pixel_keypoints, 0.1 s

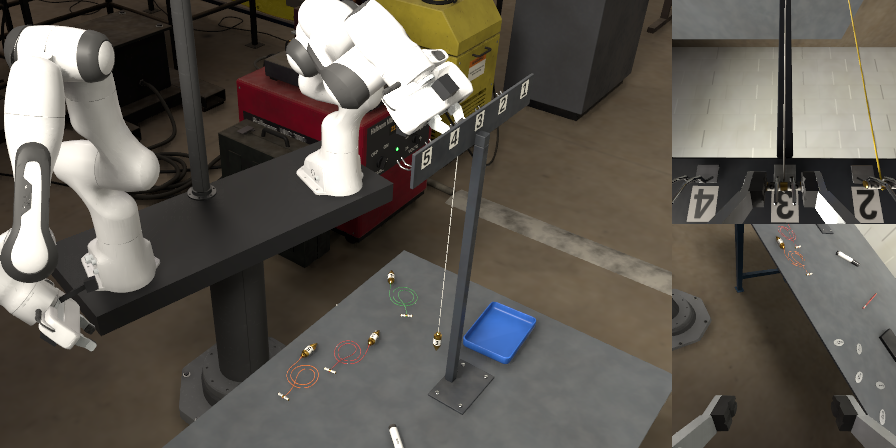R -517 235 1573, 71 59 39, 32 22 -92, 80. L 216 -177 1369, 63 77 -9, 63 -44 64, 29. Camera 1259, 1 -82 -57

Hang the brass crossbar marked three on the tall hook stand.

R205619500 L575280500626345504607363496
